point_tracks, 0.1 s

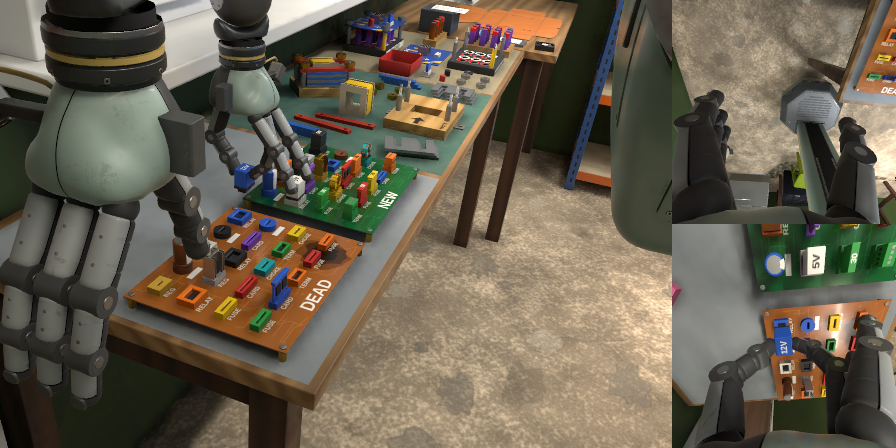R -129 -81 883, -5 86 50, 92 23 -31, 13, tips 0 -16 144, 23 86 142, 0 14 146, -23 83 143. L -131 46 406, -8 86 51, 35 -45 82, 126, tips 0 76 145, 23 -74 147, 0 -74 147, -23 -74 147. Base. Camera 471, 8 -86 -51
0: (242.0, 82.8, 0.823)
1: (233.8, 163.5, 0.888)
2: (254.2, 168.2, 0.878)
3: (0.000, -0.016, 0.144)
4: (0.023, 0.086, 0.142)
5: (0.000, 0.014, 0.146)
6: (-0.023, 0.083, 0.143)
10: (113.5, 119.1, 0.345)
11: (193.6, 240.3, 0.466)
12: (50.9, 365.5, 0.346)
13: (0.000, 0.076, 0.145)
14: (0.023, -0.074, 0.147)
15: (0.000, -0.074, 0.147)
16: (-0.023, -0.074, 0.147)
base: (0.000, 0.000, 0.000)

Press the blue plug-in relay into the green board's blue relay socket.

0: (261.5, 63.3, 0.846)
1: (256.5, 144.4, 0.909)
2: (268.8, 147.0, 0.902)
3: (0.000, 0.015, 0.126)
4: (0.023, 0.085, 0.142)
5: (0.000, -0.030, 0.114)
6: (-0.023, 0.078, 0.145)
10: (114.4, 118.8, 0.345)
11: (193.9, 240.1, 0.466)
12: (51.3, 365.1, 0.346)
